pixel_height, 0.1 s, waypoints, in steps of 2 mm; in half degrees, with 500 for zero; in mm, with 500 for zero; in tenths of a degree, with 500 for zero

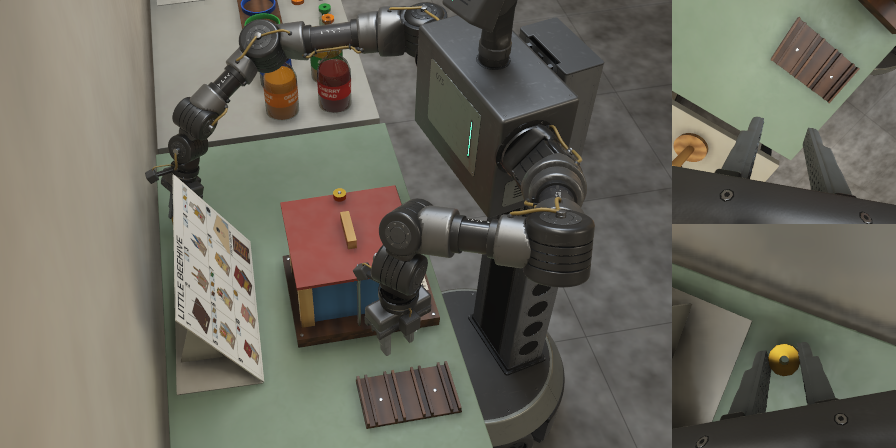R -445 1558 1483, -25 94 -24, -68 0 73, 28. L 73 1295 910, 1 100 0, 84 -1 54, 41. Base. Camera 2382, -2 73 68, 100 3 0

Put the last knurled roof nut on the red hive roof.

R170179482500500500472 L396340544500501500500 B501500499
